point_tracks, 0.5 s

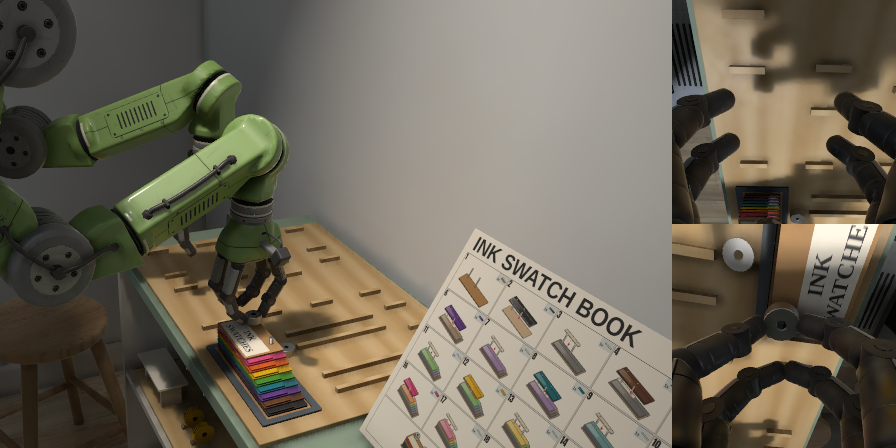R -134 123 1145, -10 90 43, -77 20 -60, 18, tips 18 -18 147, 18 16 146, -18 6 142, -18 -6 142. L -207 28 1288, -5 92 38, 88 -14 46, 69, tips 18 42 147, 18 -42 147, -18 -42 147, -18 42 147. Base. Camera 1368, 5 -92 -38
0: (249.0, 233.9, 1.094)
1: (255.2, 302.3, 1.157)
2: (233.6, 309.2, 1.134)
3: (0.018, -0.018, 0.147)
4: (0.018, 0.016, 0.146)
5: (-0.018, 0.006, 0.142)
6: (-0.018, -0.006, 0.142)
10: (210.8, 171.4, 1.243)
11: (236.2, 235.6, 1.309)
12: (185.6, 243.5, 1.268)
13: (0.018, 0.042, 0.147)
14: (0.018, -0.042, 0.147)
15: (-0.018, -0.042, 0.147)
16: (-0.018, 0.042, 0.147)
base: (0.000, 0.000, 0.000)

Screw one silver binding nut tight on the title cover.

0: (255.0, 234.1, 1.094)
1: (263.9, 307.7, 1.143)
2: (250.8, 303.8, 1.152)
3: (0.019, -0.002, 0.141)
4: (0.018, -0.005, 0.138)
5: (-0.018, -0.002, 0.138)
6: (-0.018, 0.002, 0.138)
10: (210.7, 171.3, 1.243)
11: (236.2, 235.6, 1.309)
12: (185.3, 243.5, 1.268)
13: (0.018, 0.043, 0.147)
15: (-0.018, -0.043, 0.147)
